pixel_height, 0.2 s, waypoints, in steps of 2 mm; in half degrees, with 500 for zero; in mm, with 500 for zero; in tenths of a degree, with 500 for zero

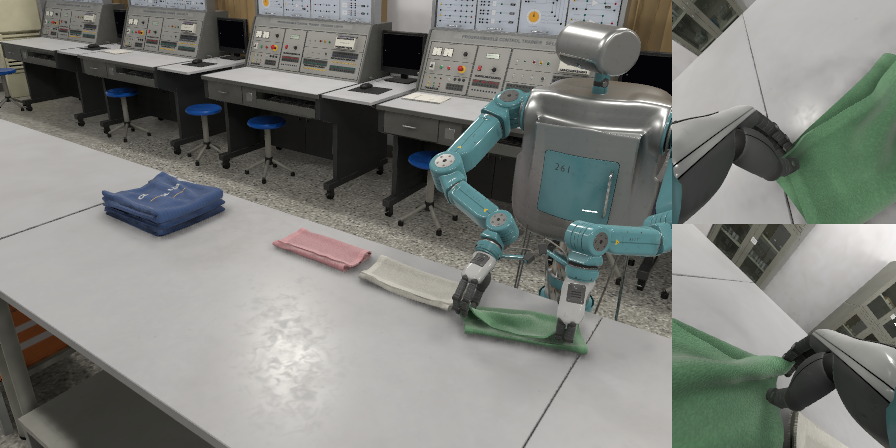R 310 759 1144, -21 95 -22, -65 -31 -70, 30, tips 15 24 124, 21 69 125, 4 70 125. L 499 754 1047, 12 94 32, 32 -34 88, 8, tips 16 -33 124, 21 -58 125, 4 -54 125. Base. Camera 1598, 0 42 91, 100 0 0

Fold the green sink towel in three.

R467308420500500500499t500500500i500500500m500500500 L561332421500500500492t500495500i500505500m500505500 B500500500
